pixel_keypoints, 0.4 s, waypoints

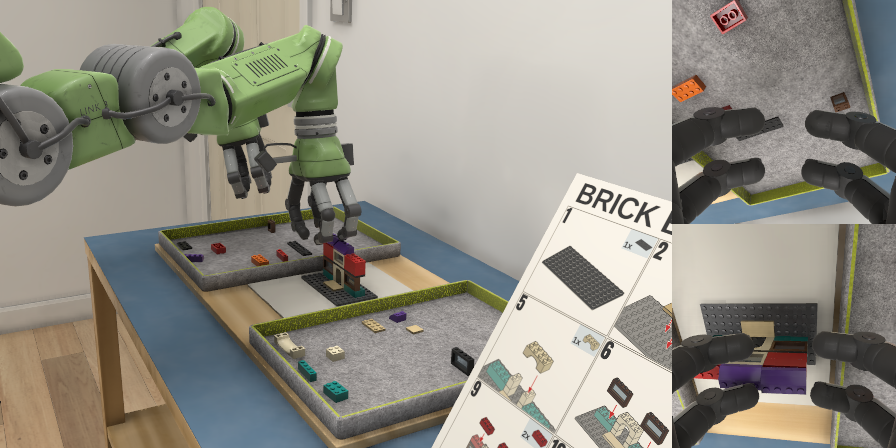R -17 24 1059, 7 98 19, -45 -14 88, 34, tips 18 -25 131, 18 25 131, -18 25 131, -18 -25 130. L -129 -49 1207, 23 92 30, -3 -31 95, 23, tips 18 20 130, 18 -19 131, -18 -20 131, -18 20 131. Base. Camera 425, 1 -95 -31

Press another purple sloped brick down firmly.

R482391496494522500480512496t500504500i500496500m500496500r500503500 L400347500421449498419458502t500500499i500500500m500499500r500500500 B500500500
